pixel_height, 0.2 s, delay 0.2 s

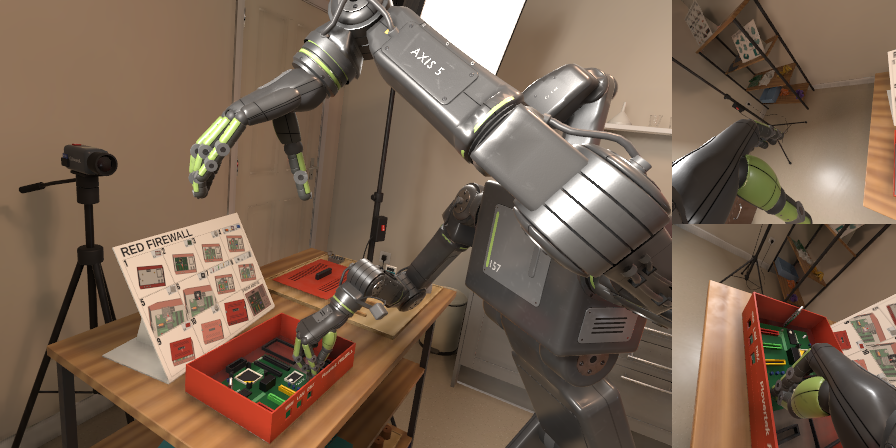R 8 518 765, 0 100 0, -92 0 -39, 0, tips 13 43 124, 23 45 124, 6 52 124, -10 43 56, -22 42 51. L -85 90 477, 0 100 0, 97 0 24, 96, tips 15 12 123, 21 -106 124, 4 -106 125, -13 -107 122, -28 -104 102. Base. Camera 568, 3 25 97, 99 -11 0

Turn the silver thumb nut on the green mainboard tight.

R313368050501583500500t503510497i499500500m500496499r500500500l500500500 L254187478 B500500500
